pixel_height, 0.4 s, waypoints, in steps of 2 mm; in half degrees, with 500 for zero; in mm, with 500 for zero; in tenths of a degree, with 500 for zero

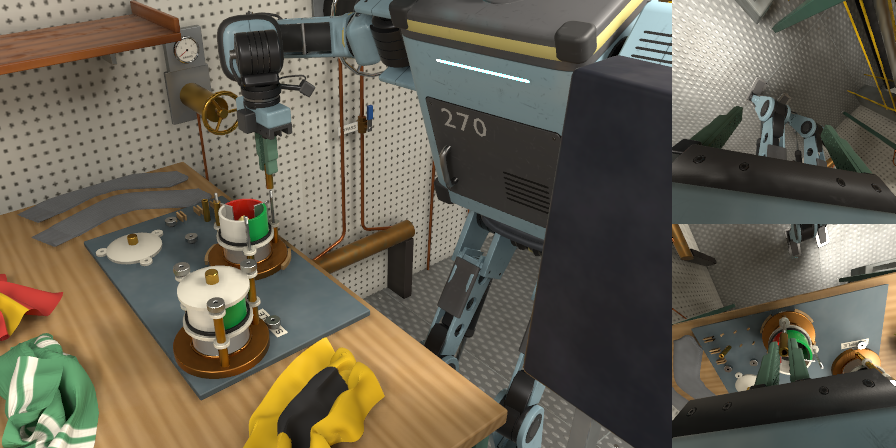R -138 494 1055, 1 100 0, 60 0 -80, 13. L 369 779 803, -26 95 15, -88 -30 37, 110. Base. Camera 1487, -1 51 86, 100 3 0

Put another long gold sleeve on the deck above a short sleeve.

R268169492500500500496 L562370354 B499500500
